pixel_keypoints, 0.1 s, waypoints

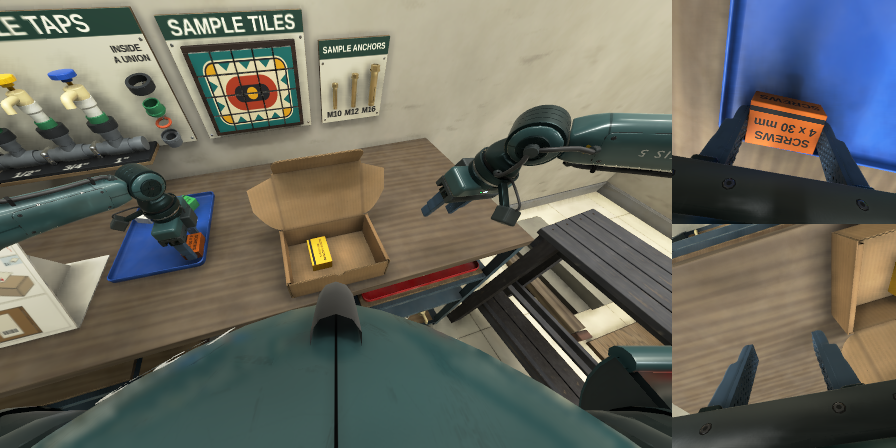R 225 -33 487, -22 41 89, -95 12 -29, 55. L -379 53 594, -1 64 77, -26 -74 62, 65. Base. Head 0 50. Camera 1314, 0 -64 -77

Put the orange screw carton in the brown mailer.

R645427499616473500588478501 L320456400352492416347528417 B500500500 E501499
